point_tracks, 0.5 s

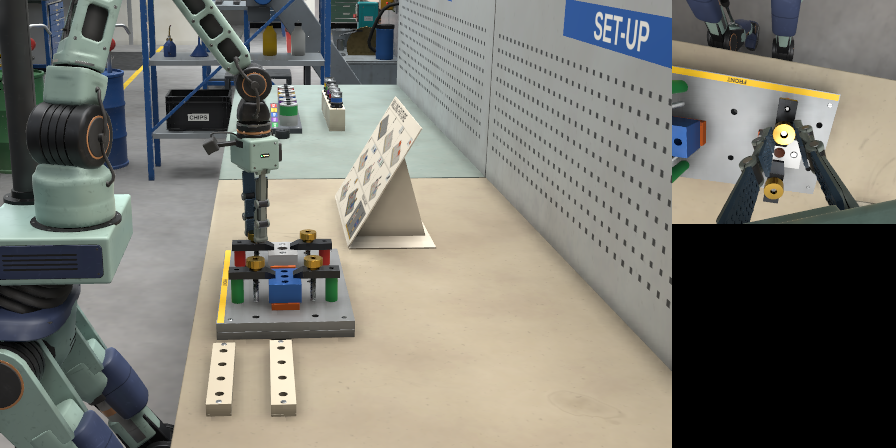R -154 7 1767, 0 95 30, -49 -26 83, 30. Base. Camera 630, 1 -96 -29
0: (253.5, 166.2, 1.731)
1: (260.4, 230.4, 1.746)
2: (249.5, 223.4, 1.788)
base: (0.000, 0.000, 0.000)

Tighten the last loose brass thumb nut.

0: (253.8, 166.1, 1.731)
1: (261.8, 231.0, 1.742)
2: (248.3, 222.7, 1.792)
